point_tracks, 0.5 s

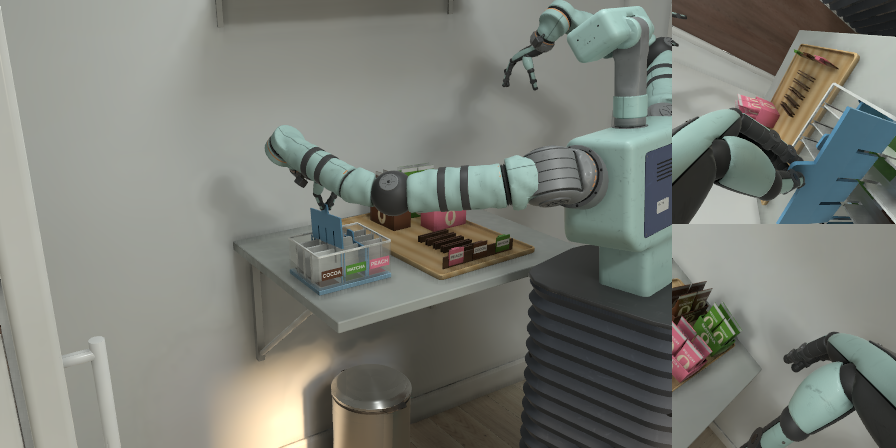R 503 -380 1908, 3 94 33, -61 -24 75, 81, tips 13 -10 103, 18 89 104, 3 90 105. L -25 -46 1674, -2 83 56, -87 26 -41, 0, tips 12 -32 105, 20 -45 106, 6 -45 106. Base. Camera 701, -2 -94 -33
0: (521.7, 38.7, 1.868)
1: (534.2, 85.8, 1.870)
2: (504.4, 82.3, 1.946)
3: (0.013, -0.010, 0.103)
4: (0.018, 0.089, 0.104)
5: (0.003, 0.090, 0.105)
10: (325.1, 160.0, 1.607)
11: (320.7, 205.0, 1.670)
12: (328.1, 203.0, 1.678)
13: (0.012, -0.032, 0.105)
14: (0.020, -0.045, 0.106)
15: (0.006, -0.045, 0.106)
base: (0.000, 0.000, 0.000)

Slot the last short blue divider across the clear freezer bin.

0: (521.7, 38.8, 1.869)
1: (534.3, 85.8, 1.870)
2: (504.5, 82.3, 1.946)
10: (328.1, 166.1, 1.599)
11: (322.0, 209.2, 1.668)
12: (329.3, 207.1, 1.676)
13: (0.013, -0.041, 0.102)
14: (0.019, -0.040, 0.104)
15: (0.005, -0.041, 0.103)
